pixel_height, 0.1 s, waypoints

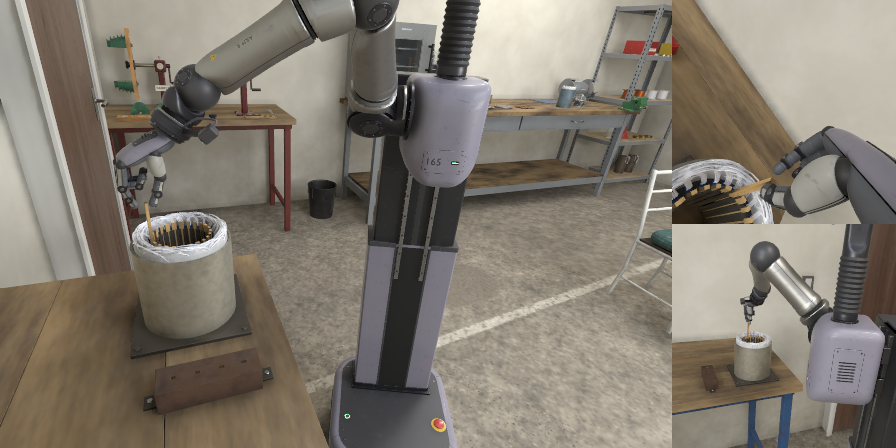R -298 254 576, -4 100 -1, -88 -4 -47, 6, tips 12 26 105, 13 52 105, 6 37 62, -9 34 56. Base. Camera 498, 2 43 90, 100 -6 0

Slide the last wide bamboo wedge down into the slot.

R151191259501500498501t500500500i500500500m500500499r500500500 B500500500
